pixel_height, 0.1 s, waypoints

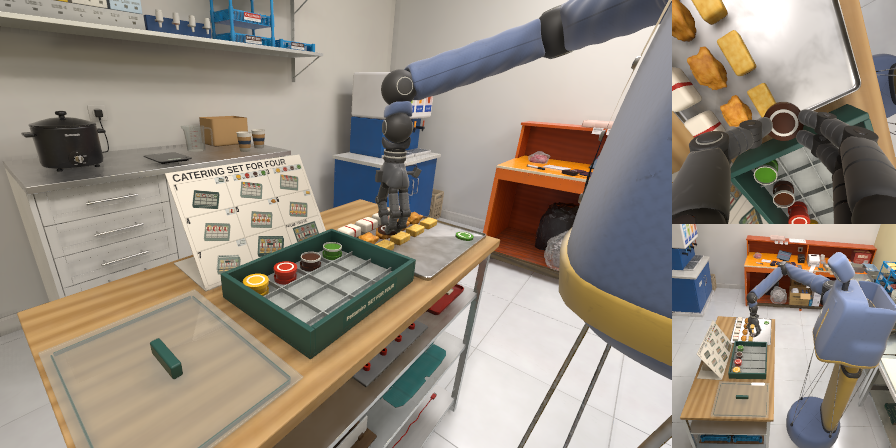R 162 355 909, 0 100 0, 30 0 -95, 33, tips 0 -27 177, 15 28 179, -15 28 179. Base. Camera 471, 1 37 93, 100 -3 0

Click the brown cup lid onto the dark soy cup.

R356225117500501501485t500521492i500482494m500482495 B500500501
